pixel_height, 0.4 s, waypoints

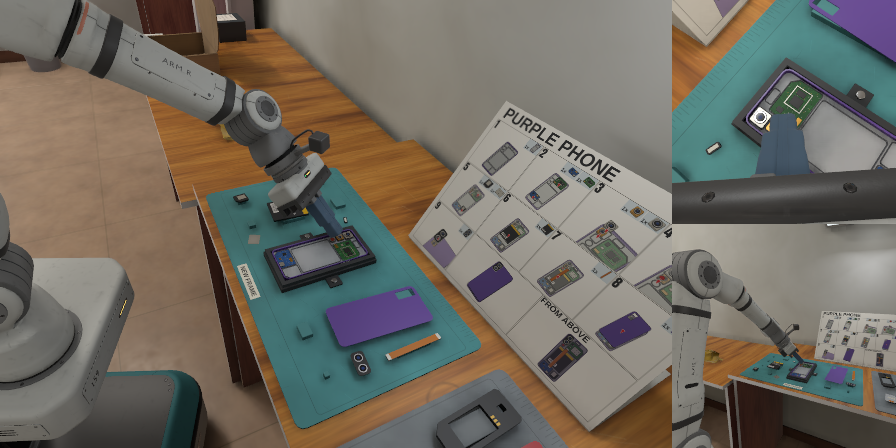R 25 472 530, 60 76 -26, -39 0 -92, 0. Base. Camera 513, 4 66 75, 100 -6 0

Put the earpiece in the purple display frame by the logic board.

R337216051501484504523
